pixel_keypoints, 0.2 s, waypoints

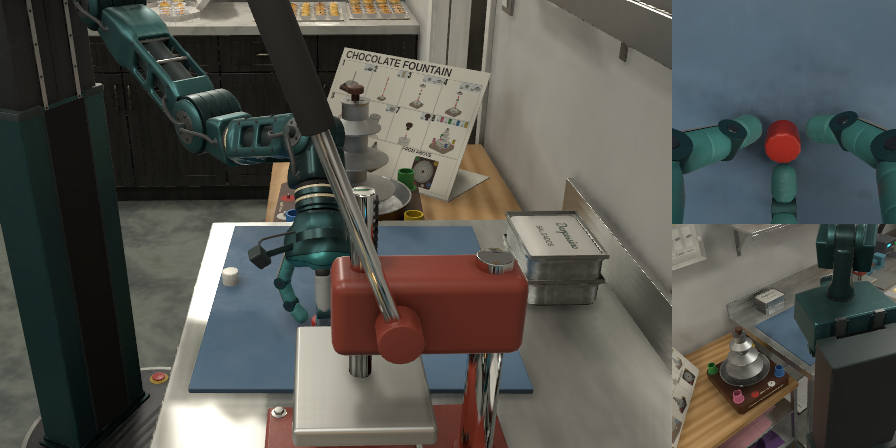R -22 125 1015, -1 90 43, -11 -43 90, 36, tips 0 -26 152, 23 13 152, -23 13 153. Base. Camera 1458, 0 -90 -43

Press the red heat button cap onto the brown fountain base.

R483523502485658504481626500t500500500i500500500m500500500 B500500500
